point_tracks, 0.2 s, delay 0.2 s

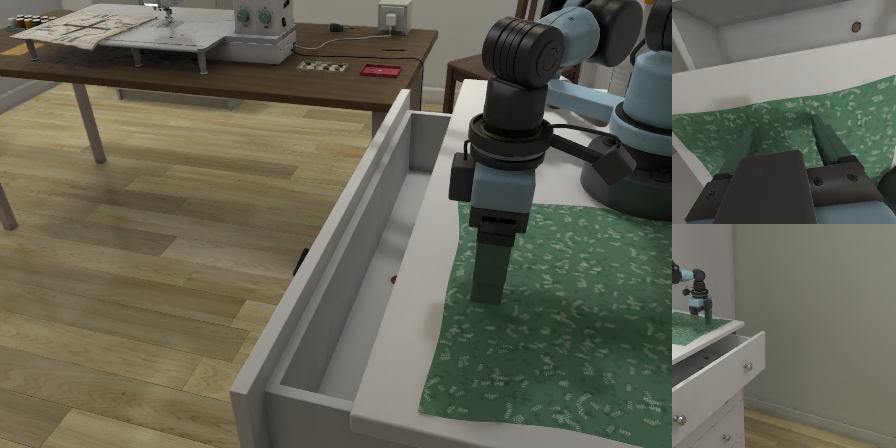R 154 41 568, 3 83 56, 27 -54 80, 75. Camera 1332, -3 -83 -56
0: (504.9, 156.8, 0.502)
1: (485.3, 293.8, 0.531)
2: (490.2, 236.9, 0.606)

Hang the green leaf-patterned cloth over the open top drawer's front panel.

0: (503.1, 169.5, 0.508)
1: (484.0, 304.1, 0.537)
2: (488.9, 246.6, 0.613)
